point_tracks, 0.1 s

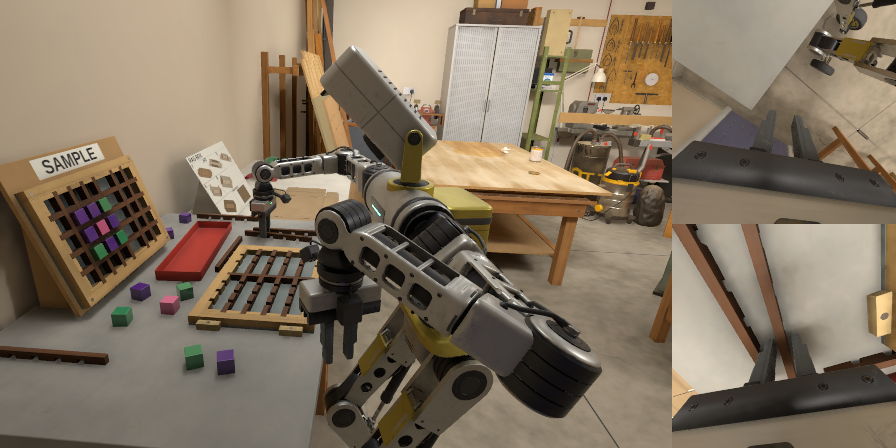R -238 31 1397, -3 94 35, -20 34 -92, 23. L 3 196 639, -3 94 35, 93 -10 36, 23. Base. Camera 536, 3 -94 -35
0: (262.9, 197.9, 1.355)
1: (266.3, 229.9, 1.416)
2: (261.8, 234.5, 1.377)
10: (339.8, 281.4, 0.596)
11: (349.7, 347.7, 0.646)
12: (323.8, 353.6, 0.631)
base: (0.000, 0.000, 0.000)

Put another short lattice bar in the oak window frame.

0: (262.9, 197.9, 1.355)
1: (265.1, 231.1, 1.406)
2: (263.0, 233.2, 1.387)
